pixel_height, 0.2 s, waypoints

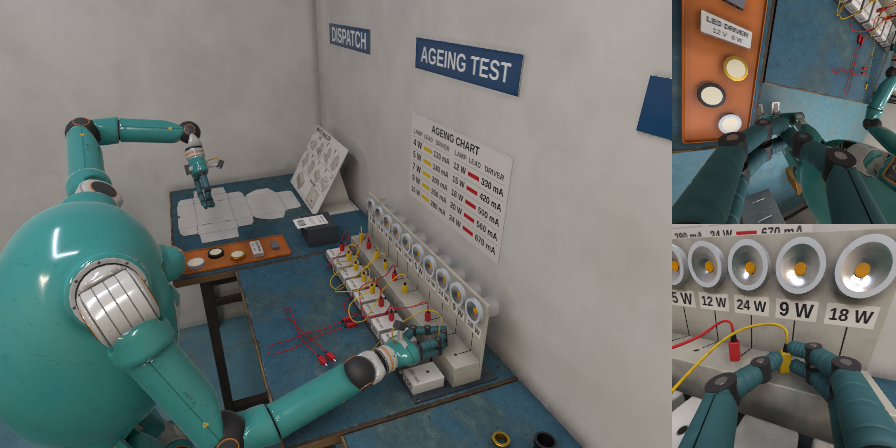R 218 742 879, 84 1 55, 55 -13 -83, 5, tips 0 -10 144, 12 12 146, -12 13 147. L -426 593 1351, 24 86 -45, 41 -51 -75, 0, tips 0 5 144, 12 -3 146, -12 -3 146. Base. Camera 824, -2 45 89, 100 3 0

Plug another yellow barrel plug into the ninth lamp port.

R436331080500500500499t500496500i500503499m500502499 L208202230500500500501t500499500i500500499m500500499 B500500500
